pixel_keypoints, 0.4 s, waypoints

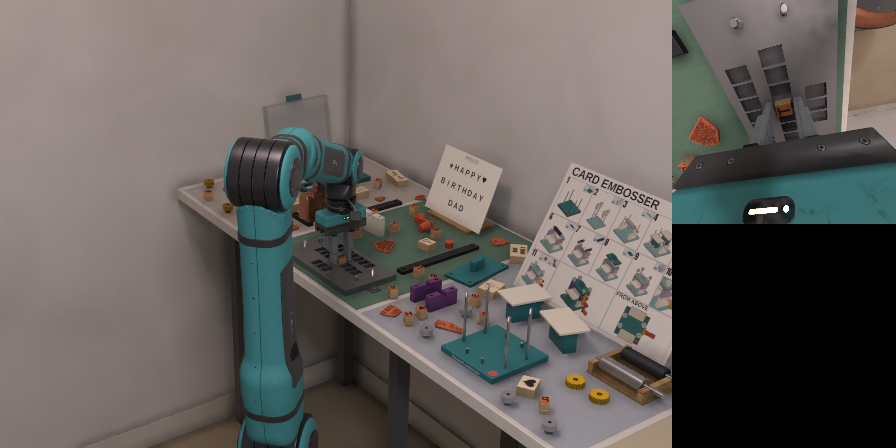R 11 75 2435, 0 91 41, -82 23 -52, 27. Camera 1904, 0 -91 -41

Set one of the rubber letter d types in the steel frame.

R510424512518492511501499512
